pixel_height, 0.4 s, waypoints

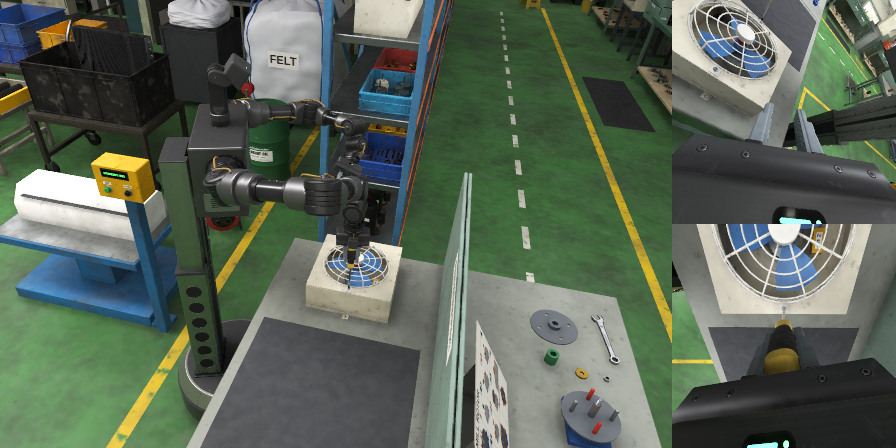R 98 1104 1289, 0 100 0, 100 0 -1, 29. L 64 1082 1702, -30 54 -79, -90 -43 4, 30. Base. Camera 1363, 2 60 80, 100 -4 0

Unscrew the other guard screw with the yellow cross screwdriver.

R350258255500413500471 L340187280500500500500 B500500500
